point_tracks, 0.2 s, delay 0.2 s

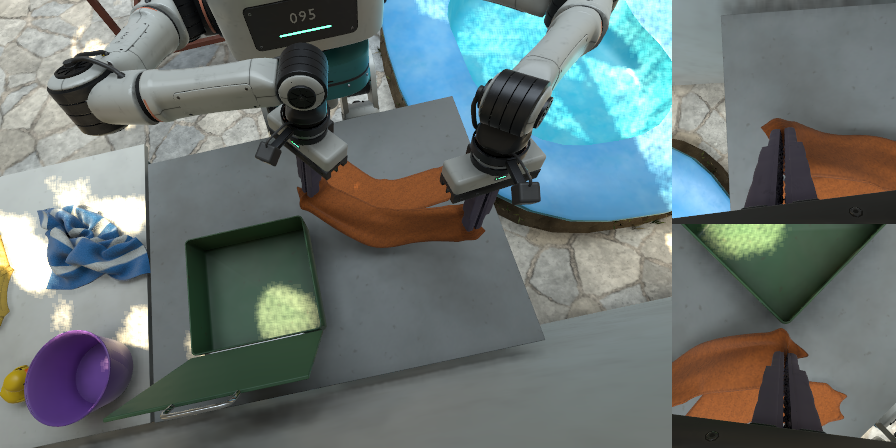R -49 -70 659, -3 43 90, -74 -62 27, 3. L 242 -5 610, 15 52 84, -95 30 -1, 4. Base. Camera 748, -8 -31 -95
0: (306.9, 147.2, 0.551)
1: (313.8, 190.2, 0.656)
2: (305.4, 183.2, 0.662)
10: (486.1, 178.0, 0.509)
11: (464.9, 222.3, 0.610)
12: (477.5, 218.4, 0.610)
base: (0.000, 0.000, 0.000)

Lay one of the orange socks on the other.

0: (295.7, 136.9, 0.560)
1: (304.8, 181.1, 0.665)
2: (295.1, 173.7, 0.672)
10: (472.4, 159.2, 0.522)
11: (453.2, 203.7, 0.626)
12: (466.0, 199.1, 0.626)
